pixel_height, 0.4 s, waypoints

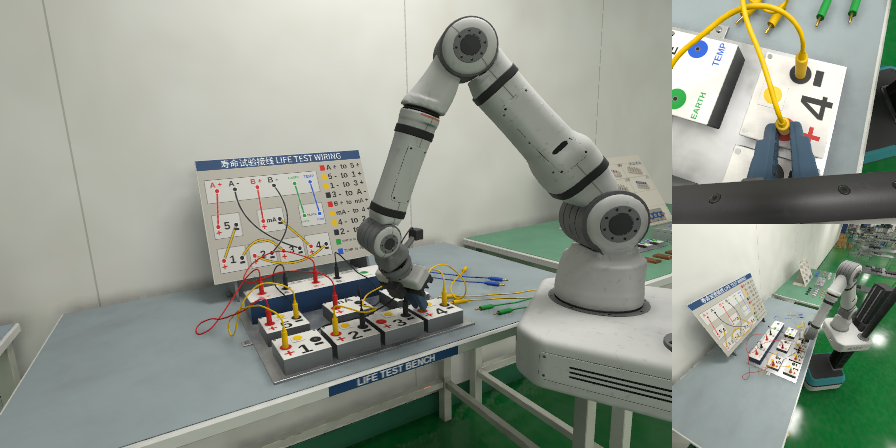R 168 359 852, 42 82 40, 70 -1 -72, 11. Base. Camera 421, -1 19 98, 100 7 0

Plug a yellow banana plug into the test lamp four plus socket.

R417300068500500500512 B500500500
